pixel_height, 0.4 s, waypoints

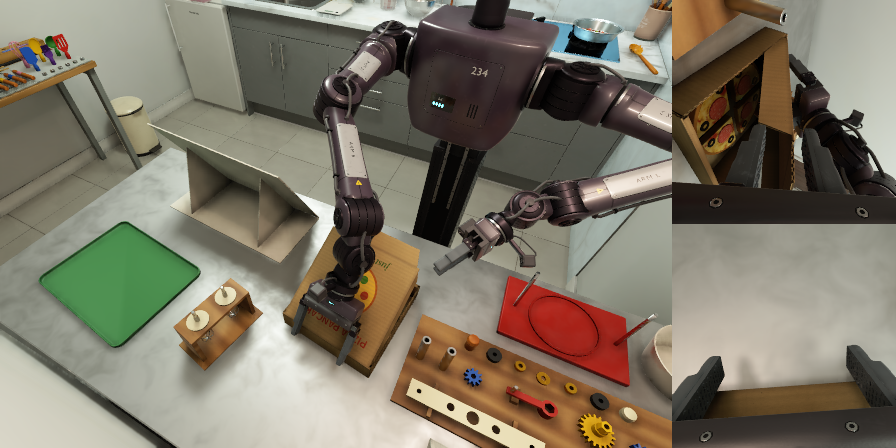R -33 698 313, -34 80 -50, -83 0 56, 103. L 221 591 430, -82 39 -41, -25 -90 -37, 30. Base. Camera 750, 0 73 68, 100 0 0

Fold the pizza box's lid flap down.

R317342051500500500500 L414253172506500496497 B500500500
